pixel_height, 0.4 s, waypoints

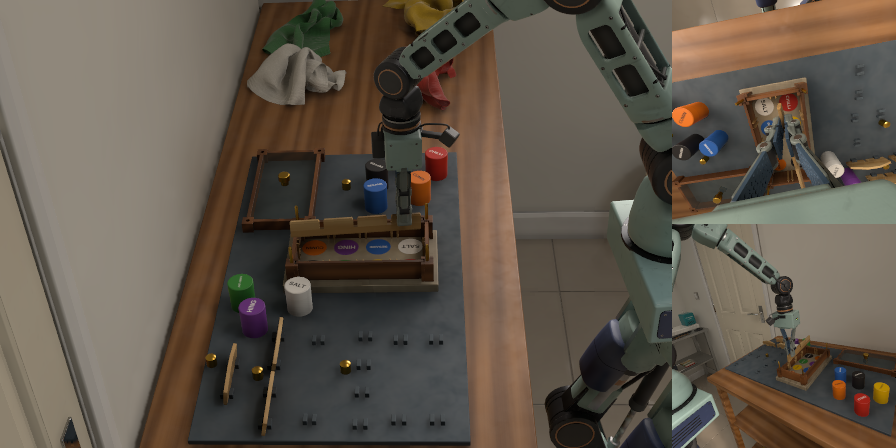R 45 1120 1499, -1 100 -1, 3 -1 -100, 5. Base. Camera 1261, -4 60 80, 100 7 0

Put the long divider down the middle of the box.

R408221112501510500495 B500500500
